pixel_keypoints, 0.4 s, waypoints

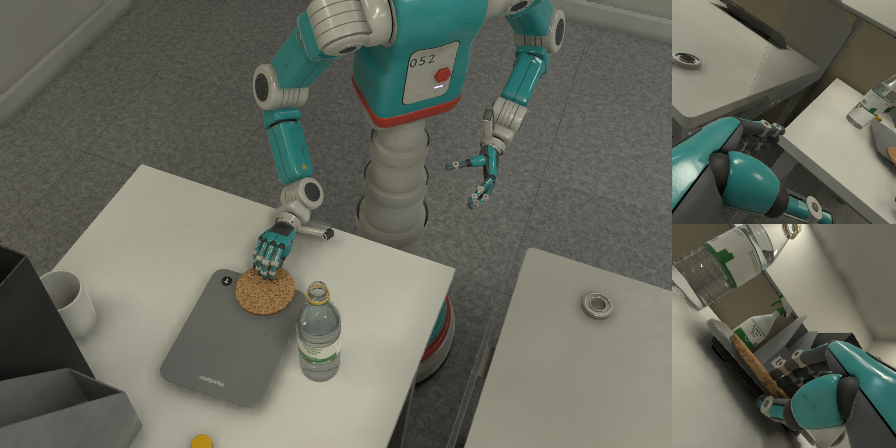R -108 85 1186, -28 96 0, -21 -6 -98, 14, tips 10 19 83, 14 42 83, 3 43 84, -8 42 80, -19 43 72. L 220 -70 1233, -89 46 -6, -45 -81 39, 63, tips 10 8 81, 14 -69 82, 3 -70 83, -8 -70 80, -19 -69 68. Camera 1732, 0 -64 -77

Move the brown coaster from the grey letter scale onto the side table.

R455469497438570491434571503t501517494i500492497m500494497r500494500l500494500 L682393500611412500635467500
